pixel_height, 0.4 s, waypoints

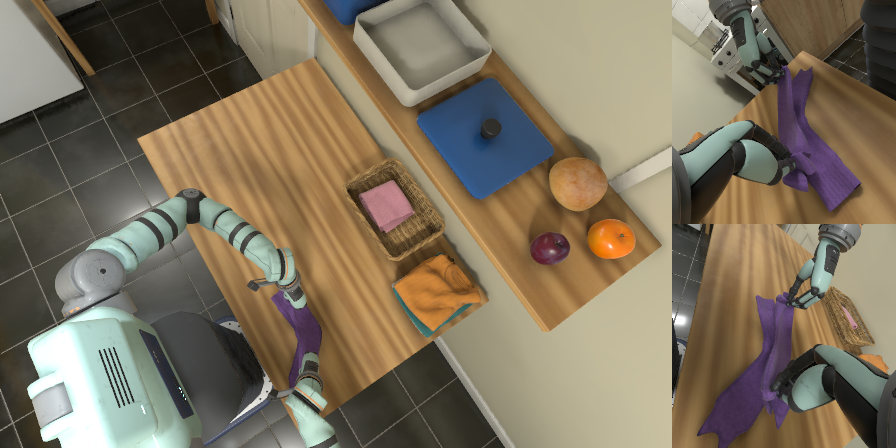R 11 1148 -31, -5 98 -19, 24 19 95, 0, tips 8 41 100, 18 40 103, 2 49 106. L -31 1148 153, -13 98 14, -66 -19 73, 0, tips 16 -41 102, 17 -49 106, 4 -42 104. Base. Camera 1221, 7 95 31, 100 -8 0

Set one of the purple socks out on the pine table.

R302370047495500501500t508518490i498488493m502489495 L289301045504501504500t501481489i500523489m500505497 B500500500
